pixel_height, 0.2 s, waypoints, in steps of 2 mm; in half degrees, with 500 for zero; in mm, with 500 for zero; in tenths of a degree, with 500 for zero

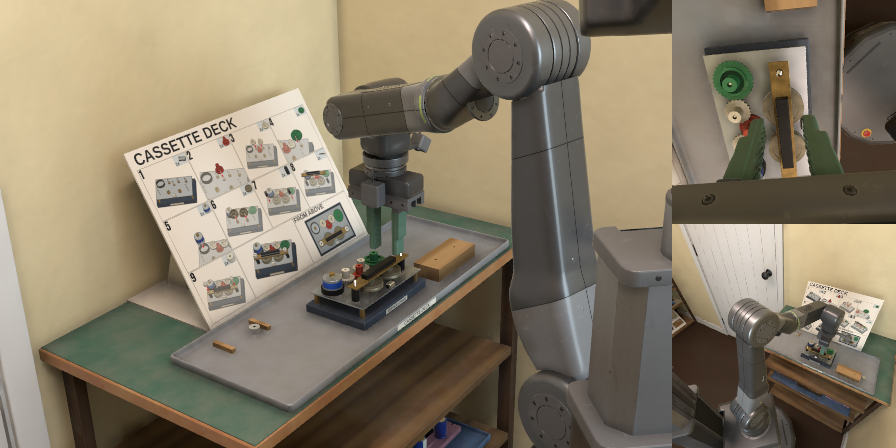R 55 628 1352, -1 100 0, 80 0 -60, 31. Base. Camera 1531, -2 40 92, 100 4 0

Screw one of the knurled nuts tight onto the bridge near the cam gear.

R431222444500499499499 B500500500
